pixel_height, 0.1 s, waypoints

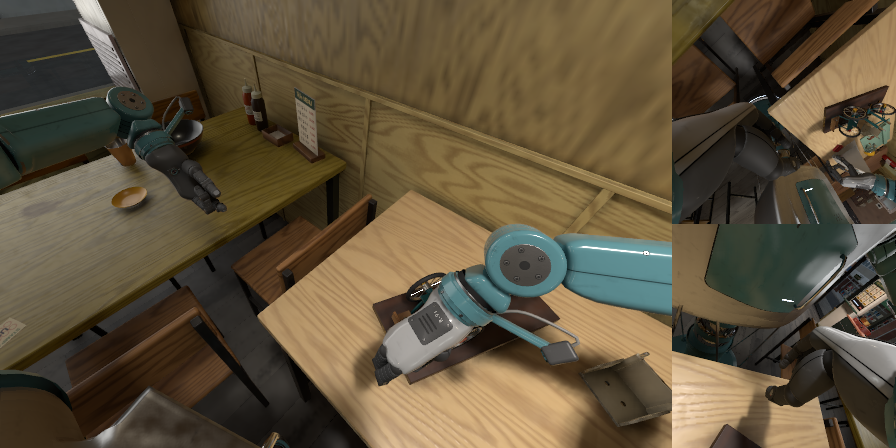R 91 426 117, -5 100 -4, -94 -6 -35, 20, tips 15 22 125, 16 71 125, 6 44 74. L -211 333 372, 77 0 -64, 0 -100 0, 9, tips 15 -30 124, 15 -64 126, 6 -43 74. Base. Head 22 47. Camera 580, 0 73 68, 100 0 0

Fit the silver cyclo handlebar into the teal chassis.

R400370155500500499499t500497499i500497500m500500500 L217199247499501499499t500500500i500501500m500500500 B500500500
